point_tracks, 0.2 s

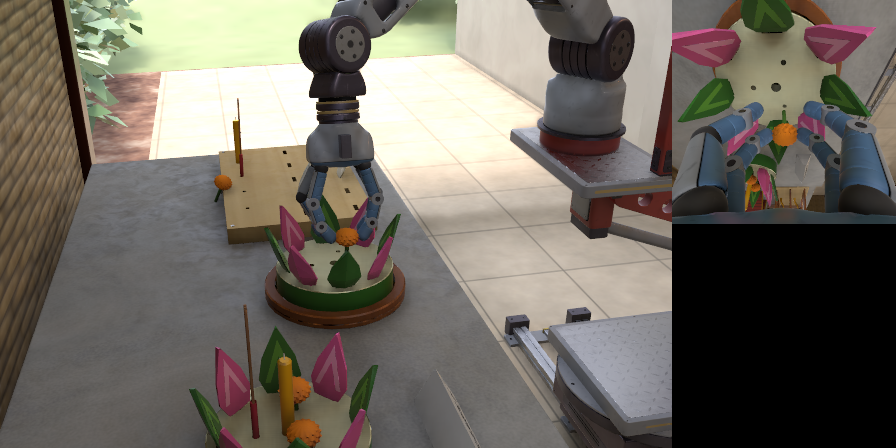R 11 5 1038, 5 98 19, 98 -8 16, 44, tips 18 -30 146, 18 30 146, -18 22 149, -18 -21 149. Base. Camera 1379, -2 -90 -43
0: (338.5, 141.9, 1.015)
1: (320.5, 228.4, 1.033)
2: (364.8, 224.7, 1.043)
3: (0.018, -0.030, 0.146)
4: (0.018, 0.030, 0.146)
5: (-0.018, 0.022, 0.149)
6: (-0.018, -0.021, 0.149)
base: (0.000, 0.000, 0.000)

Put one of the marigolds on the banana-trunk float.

0: (337.7, 144.9, 1.019)
1: (320.4, 231.2, 1.037)
2: (364.7, 227.1, 1.047)
5: (-0.018, 0.016, 0.148)
6: (-0.018, -0.016, 0.148)
